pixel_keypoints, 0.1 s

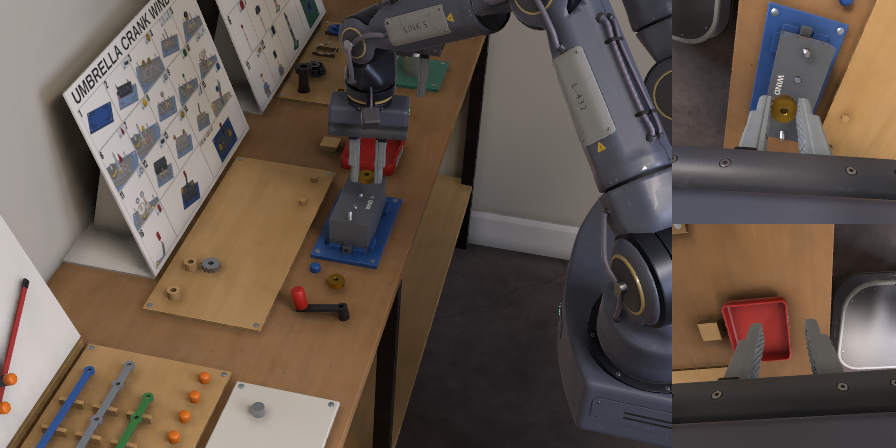R 115 -225 1827, -1 81 59, 97 16 -21, 38. L 45 -75 1627, -2 80 59, -99 -7 7, 23. Base. Camera 1010, 1 -81 -59

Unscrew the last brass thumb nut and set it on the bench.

R573194500 L530346488518447492538459485 B500500500
